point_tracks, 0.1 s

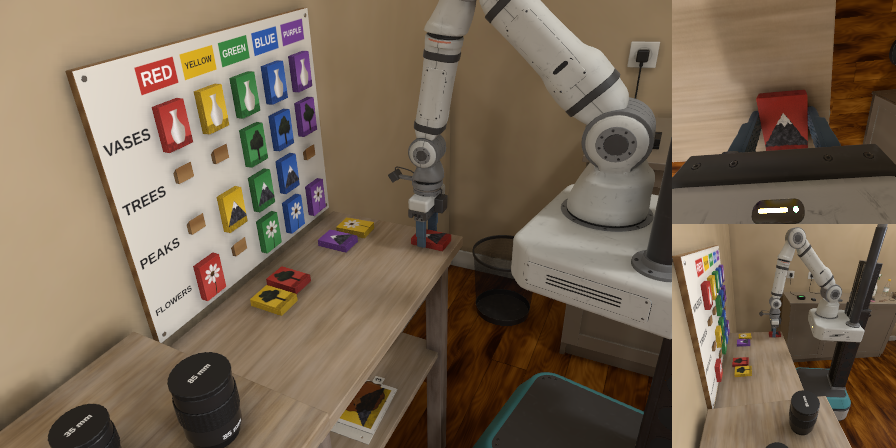R 222 29 1292, 8 87 48, 53 -45 72, 55. Camera 1436, -9 -88 -47
0: (426.2, 190.4, 1.235)
1: (419.7, 242.1, 1.265)
2: (432.2, 227.8, 1.320)

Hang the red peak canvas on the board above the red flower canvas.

0: (430.1, 179.4, 1.207)
1: (416.5, 230.6, 1.244)
2: (429.0, 216.9, 1.299)
